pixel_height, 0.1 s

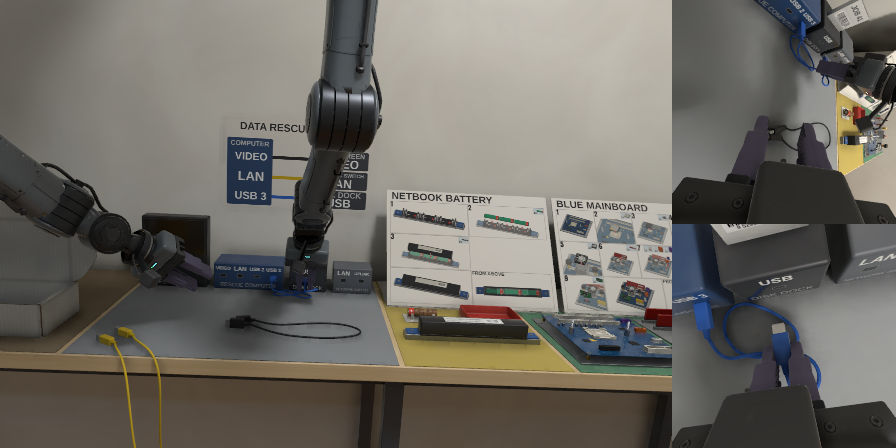R -54 364 1092, -5 90 44, 100 4 3, 15. L -262 308 930, 62 54 57, 71 -69 -12, 33. Base. Camera 411, 1 19 98, 100 -5 0

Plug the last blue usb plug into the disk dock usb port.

R306285040500501496485 L197277103
